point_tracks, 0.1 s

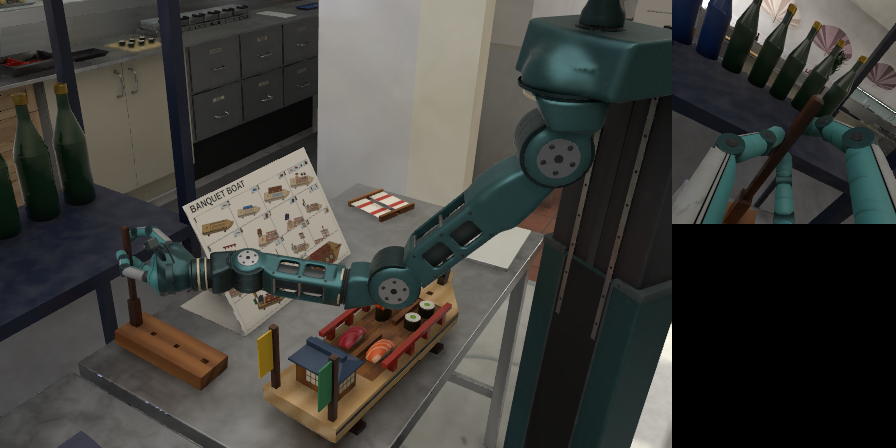R -393 56 1189, -87 -24 44, 50 -39 77, 26, tips 0 -8 152, 24 14 152, -24 14 153. Base. Camera 831, 2 -89 -46
0: (174.2, 270.4, 1.136)
1: (116.8, 258.0, 1.171)
2: (135.2, 247.5, 1.207)
3: (0.000, -0.008, 0.152)
4: (0.024, 0.014, 0.152)
5: (-0.024, 0.014, 0.153)
base: (0.000, 0.000, 0.000)

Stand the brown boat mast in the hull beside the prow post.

0: (181.0, 257.9, 1.129)
1: (125.2, 244.8, 1.168)
2: (140.1, 236.6, 1.196)
3: (0.000, 0.002, 0.148)
4: (0.021, 0.013, 0.152)
5: (-0.022, 0.013, 0.153)
